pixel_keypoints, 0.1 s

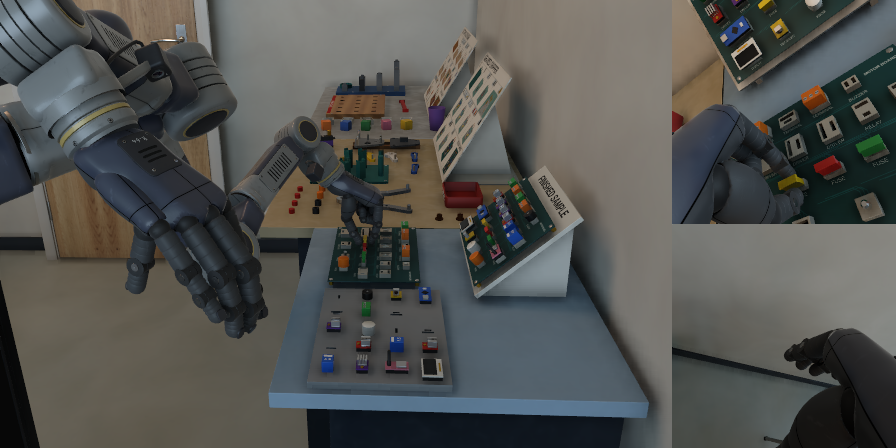R -117 57 547, 2 93 38, 90 15 -42, 96, tips 15 -12 123, 21 106 124, 4 106 125, -13 107 122, -28 104 102. L 58 28 1317, 8 93 36, -100 9 -1, 2, tips 15 -34 123, 16 -56 126, 7 -45 64, -11 -43 56, -22 -42 51. Base. Camera 1355, -3 -93 -38

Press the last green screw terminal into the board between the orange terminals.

R340390500 L525427498522515498536513498t500500500i499495499m500500502r500501503l500501501
